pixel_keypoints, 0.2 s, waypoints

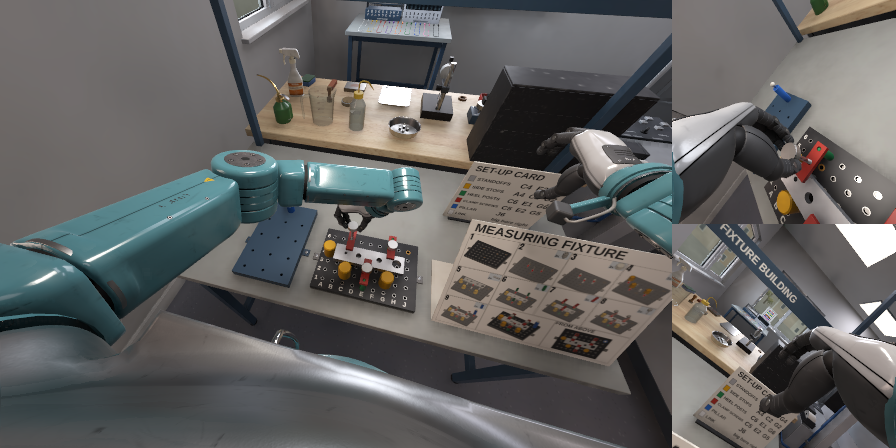R 378 -95 412, 14 6 99, 20 -98 3, 65, tips 15 6 125, 24 87 125, 7 87 126. L 47 3 634, 1 60 80, 87 38 -30, 23, tips 15 -26 125, 24 -65 125, 7 -64 126. Base. Head 14 53. Camera 659, 0 -60 -80

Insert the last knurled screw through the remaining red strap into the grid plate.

R778381499703457499711384500t500500500i500500500m500500500 L517464527520510527511504519t501492498i500503499m500505498 B500500500
